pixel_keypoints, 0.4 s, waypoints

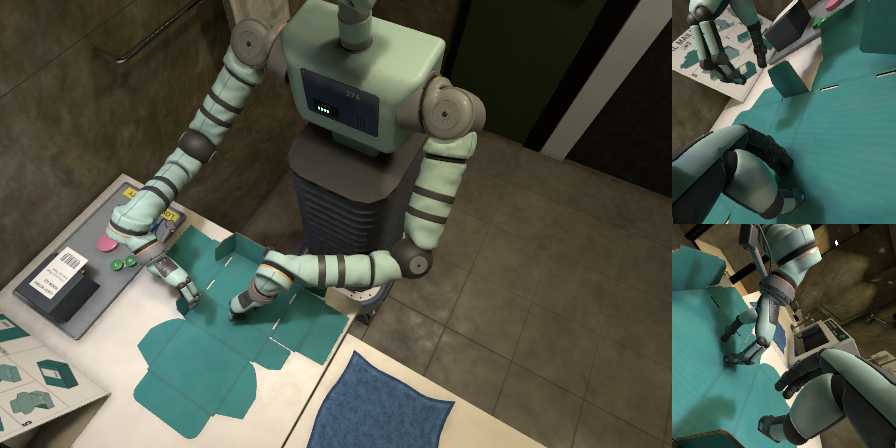R -334 167 881, 10 78 62, 76 34 -55, 30, tips 13 18 104, 17 61 105, 4 61 105. L -211 210 946, 1 49 87, 91 -37 19, 24, tips 12 -23 104, 18 -60 105, 4 -59 105. Base. Camera 1757, -2 -49 -87

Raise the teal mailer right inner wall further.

R318534505338579515350596509t500500500i500499500 L402606510424623510404636509t501500501i500500500m499499501 B500500500
